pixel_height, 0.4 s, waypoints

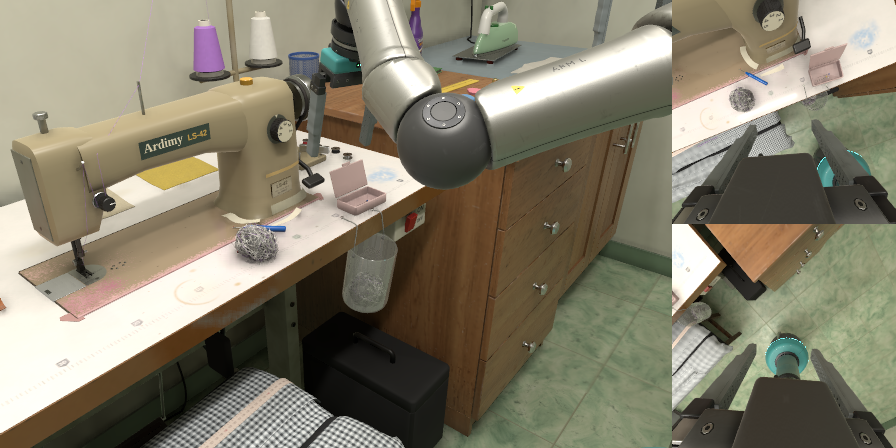R 464 180 942, 0 100 0, 100 0 8, 80. L 3 279 784, -15 97 19, 84 2 54, 80. Camera 502, -1 47 88, 100 1 0

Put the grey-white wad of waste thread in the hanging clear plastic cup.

R624046322 L261207133515467507500
